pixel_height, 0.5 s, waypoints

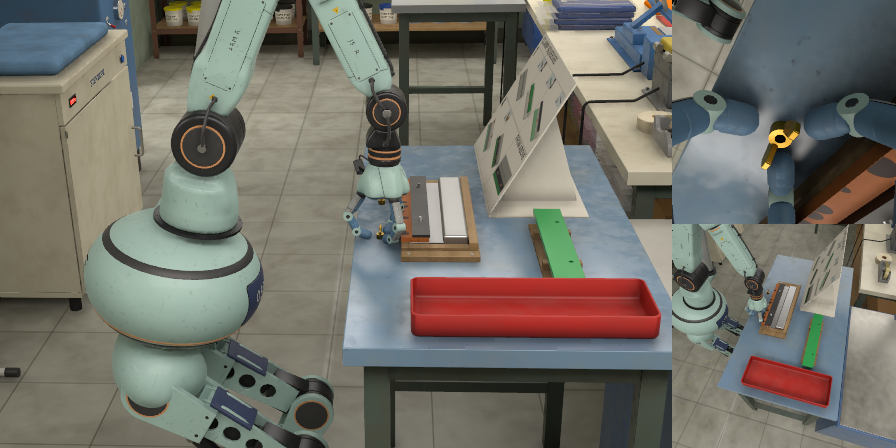R 66 759 1709, -4 100 -3, 100 4 -3, 31, tips 0 -25 132, 19 11 131, -21 9 132. Base. Camera 758, -1 39 92, 100 2 0

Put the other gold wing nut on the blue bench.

R381238000500500500554t500479504i526515508m477518507 B500500500
